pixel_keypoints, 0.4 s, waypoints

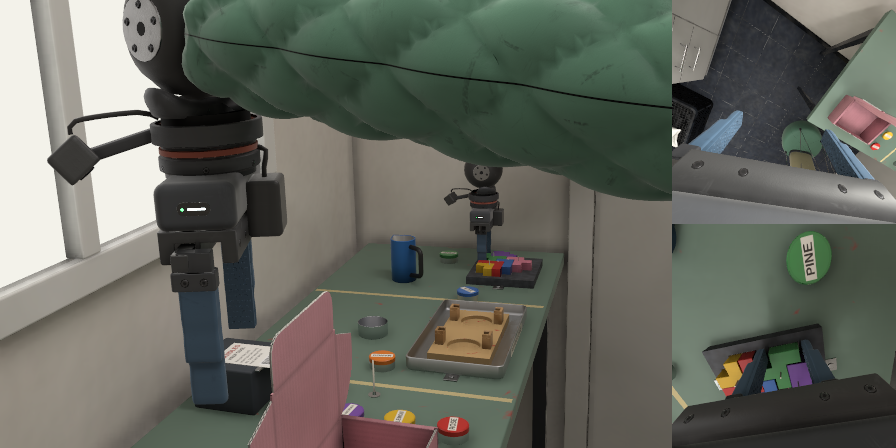R 354 74 1887, 6 97 25, 34 -25 91, 48. L -73 81 533, 5 97 25, 5 -25 97, 110. Base. Camera 593, -5 -97 -25

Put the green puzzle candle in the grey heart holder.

R647438491643521481650503501 L375416500 B500500500
